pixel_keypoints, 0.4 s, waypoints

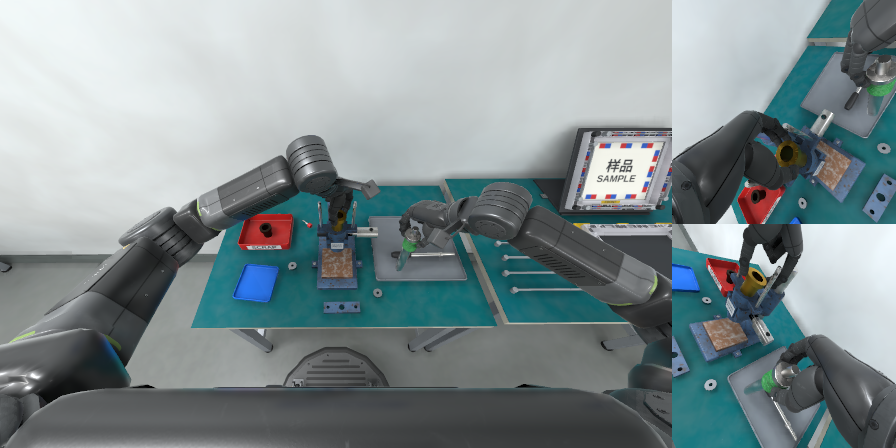R 194 33 562, 0 61 79, -51 -68 53, 29, tips 15 24 124, 24 68 126, 7 68 125, -10 43 56, -22 42 50. L 6 -24 571, -6 69 72, -42 64 -65, 33, tips 17 -21 124, 24 -70 125, 7 -69 125, -10 -43 56, -22 -42 51. Base. Head 0 52. Camera 1444, 0 -61 -79

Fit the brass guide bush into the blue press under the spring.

R591469496581525504571510490t502530489i497483495m500485493r500500500l500500500 L500436478497497510502481487t503472492i498513496m499513495r500500500l500500500
